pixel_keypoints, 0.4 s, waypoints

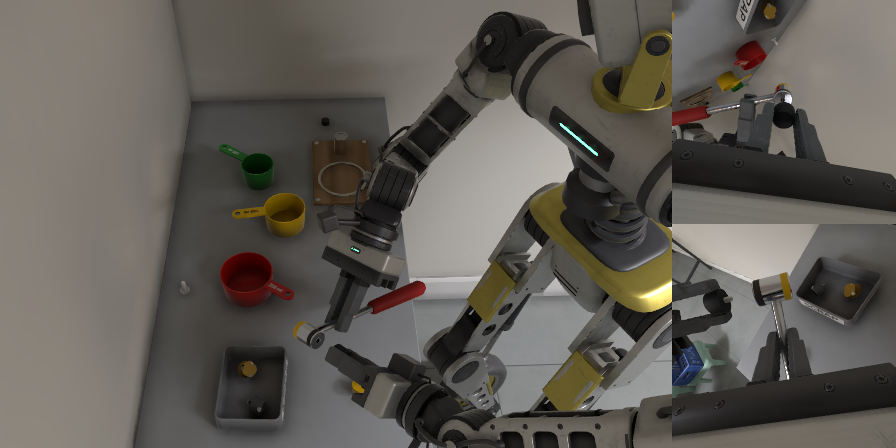R 3 140 1012, -37 93 7, -69 -32 65, 11. L 10 178 929, -69 -32 65, -61 -22 -76, 24. Base. Camera 991, 0 -68 -73

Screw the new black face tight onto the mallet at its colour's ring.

R532528499507646503497638496 L569758506498692516507694496 B499500500
